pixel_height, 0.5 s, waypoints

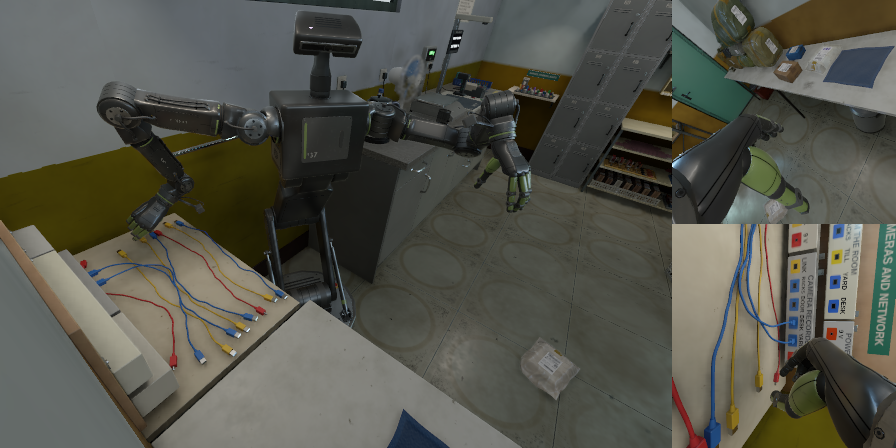R -598 682 790, -69 72 0, -1 -1 -100, 13, tips 15 27 124, 16 66 125, 6 43 74, -10 40 66, -21 40 59. L 447 372 679, 0 100 0, -39 0 92, 96, tips 15 12 123, 21 -106 124, 4 -106 125, -13 -107 122, -28 -104 102. Base. Camera 763, 5 59 80, 100 -9 0

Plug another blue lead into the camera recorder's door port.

R146223078500550499499t500501499i500499500m500500500r500500500l500500499 L493195391 B500500500
